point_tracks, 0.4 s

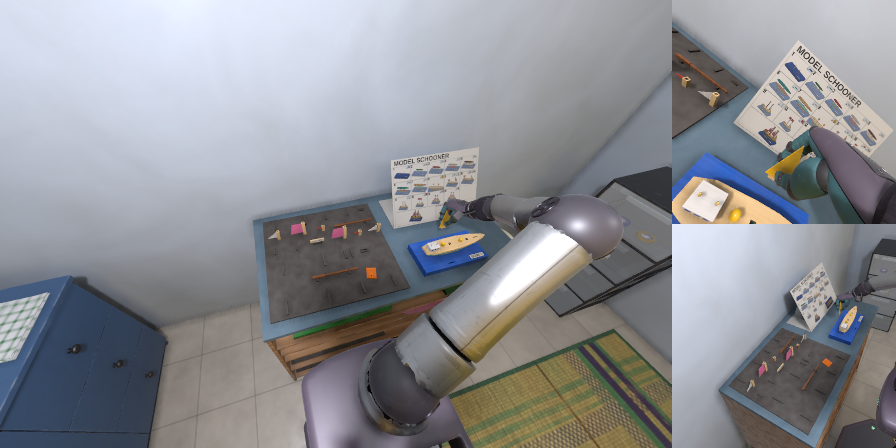R 417 -7 904, -2 60 80, -27 -77 58, 0, tips 14 41 124, 23 53 125, 6 53 125, -10 42 56, -22 42 51. Base. Head -16 47. Camera 812, 0 -67 -74
0: (457.8, 199.7, 0.808)
1: (445.5, 223.1, 0.898)
2: (442.7, 219.1, 0.910)
3: (0.014, 0.041, 0.124)
4: (0.023, 0.053, 0.125)
5: (0.006, 0.053, 0.125)
6: (-0.010, 0.042, 0.056)
7: (-0.022, 0.042, 0.051)
base: (0.000, 0.000, 0.000)
head: (-0.278, 0.826)

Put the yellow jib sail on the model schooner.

0: (493.4, 204.2, 0.799)
1: (477.4, 227.5, 0.889)
2: (474.1, 223.4, 0.900)
3: (0.016, 0.053, 0.119)
4: (0.022, 0.047, 0.123)
5: (0.005, 0.048, 0.122)
6: (-0.011, 0.042, 0.056)
